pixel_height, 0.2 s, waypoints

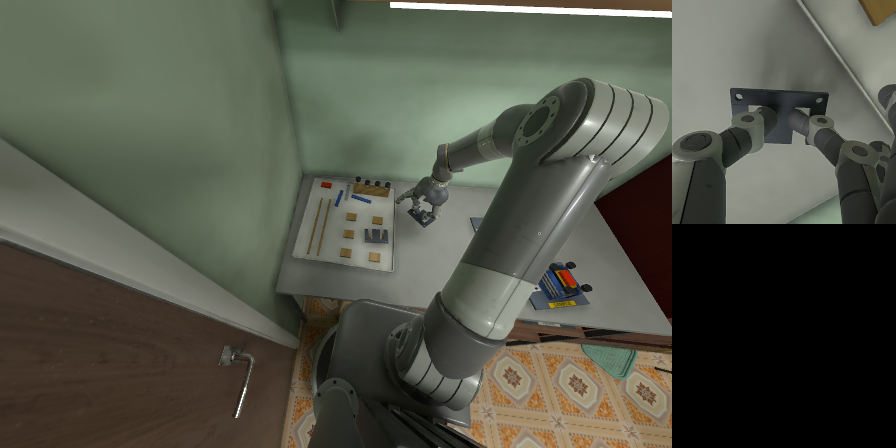R 338 732 513, 0 100 0, -58 0 81, 8, tips 0 -19 176, 30 94 176, 0 13 179, -30 101 174. Base. Camera 835, 0 85 53, 100 0 0

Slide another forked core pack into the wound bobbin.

R436213104500517499492t500512495i500500500m500483492r500500500 B500500500
